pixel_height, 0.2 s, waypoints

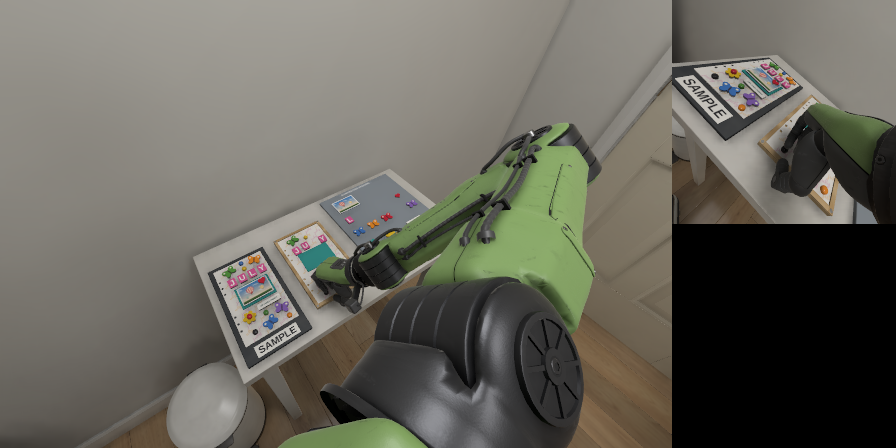R -12 616 325, -2 100 -6, -77 2 64, 9, tips 18 30 106, 18 64 108, 7 44 74, -10 40 66. Base. Head -51 48. Camera 625, 0 74 67, 100 0 0

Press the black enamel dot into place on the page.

R324292003497474505496t500502499i501497499m500500499r500500499 B500500500 E501500
